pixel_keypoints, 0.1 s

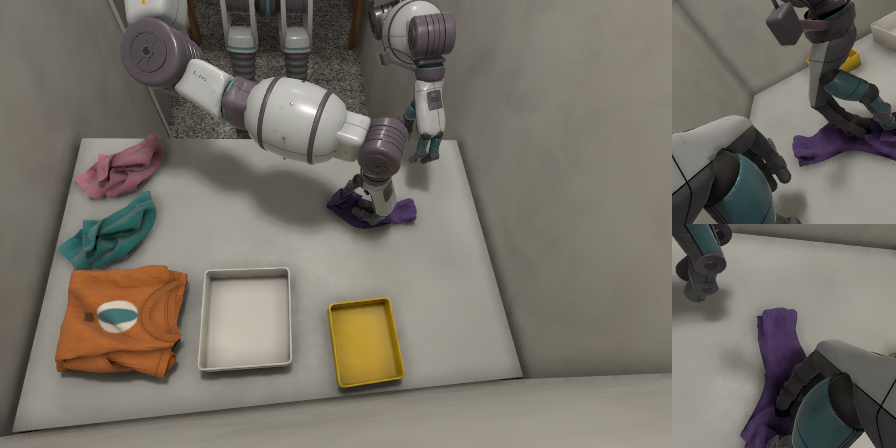R 48 -63 895, -54 4 84, 60 72 36, 33, tips 21 31 153, 30 85 154, 6 84 154. L 190 -196 904, -13 41 90, -35 -87 35, 42, tips 21 -27 153, 30 -89 155, 6 -89 155. Base. Camera 822, 13 -41 -90

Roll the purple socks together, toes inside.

R547447495510447500525473498t500500500i500500500m500500500 L591334500568367502580400499t500500500 B500500500
